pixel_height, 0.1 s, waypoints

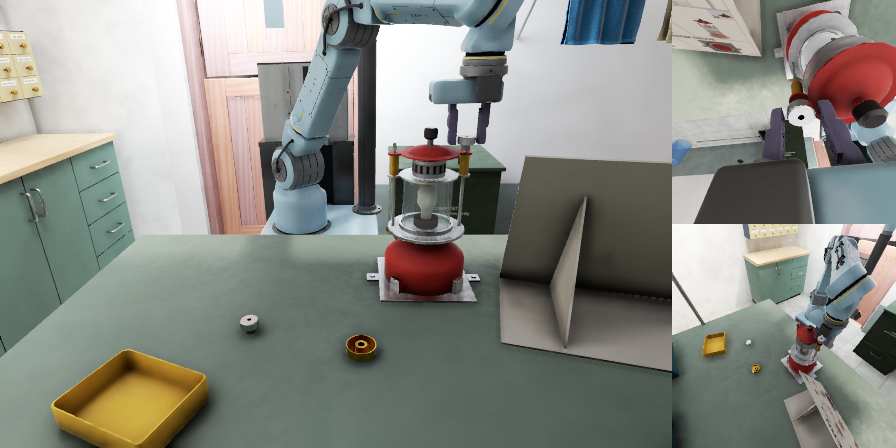R 223 143 694, 1 100 -1, -100 1 1, 34. Base. Camera 405, -1 39 92, 100 3 0

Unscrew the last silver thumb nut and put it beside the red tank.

R475137260501604499499 B500500500
